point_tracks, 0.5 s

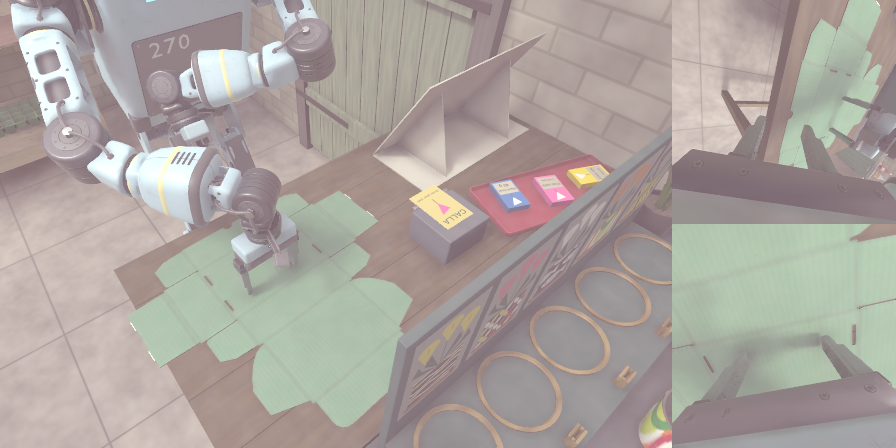R -129 97 886, 0 69 73, -75 48 -45, 100. L -277 -104 1000, 36 89 28, 51 6 -86, 50. Base. Camera 736, 0 -69 -73
0: (262.7, 230.9, 0.799)
1: (294.0, 256.1, 0.913)
2: (244.5, 288.1, 0.859)
10: (186.9, 125.7, 0.966)
11: (215.7, 176.2, 0.970)
12: (207.1, 177.0, 1.029)
base: (0.000, 0.000, 0.000)

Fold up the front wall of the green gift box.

0: (255.6, 227.5, 0.822)
1: (287.2, 252.6, 0.936)
2: (238.6, 283.6, 0.882)
10: (189.7, 131.6, 0.982)
11: (218.4, 181.0, 0.987)
12: (209.6, 181.6, 1.046)
